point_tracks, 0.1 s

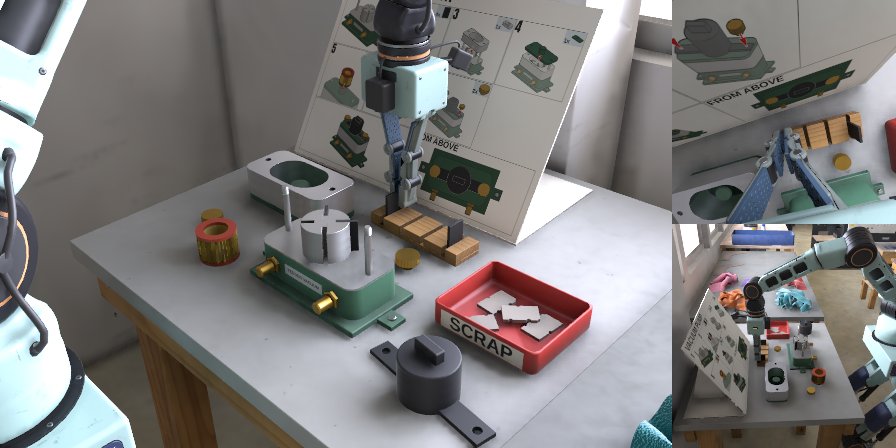R 89 -45 982, 4 86 51, 65 37 -66, 3. Camera 513, -5 -86 -51
0: (402.6, 104.8, 0.920)
1: (396.1, 186.5, 0.989)
2: (408.2, 192.2, 0.974)

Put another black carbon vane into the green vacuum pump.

0: (402.8, 99.3, 0.916)
1: (397.0, 182.0, 0.984)
2: (407.7, 187.0, 0.971)
